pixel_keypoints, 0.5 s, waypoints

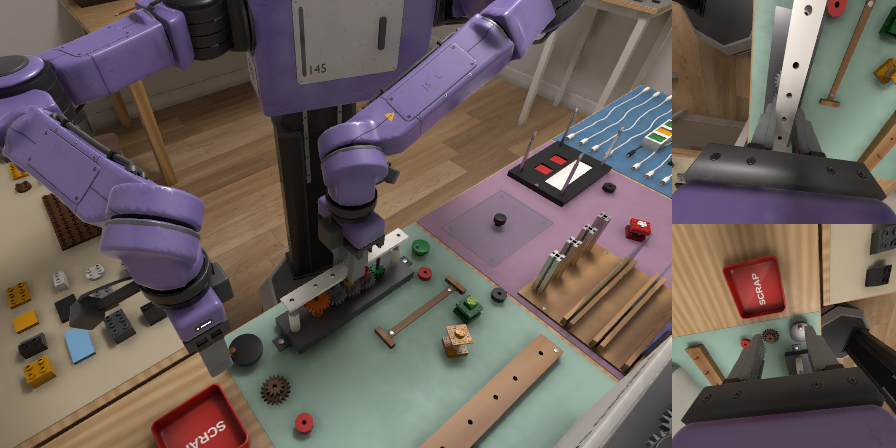R -161 150 514, 1 71 71, -61 -56 57, 56. L 21 65 652, 0 71 71, 61 56 -56, 25. Base. Camera 1404, 0 -71 -71

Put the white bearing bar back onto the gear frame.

L514485513516571522508560501 B500500500
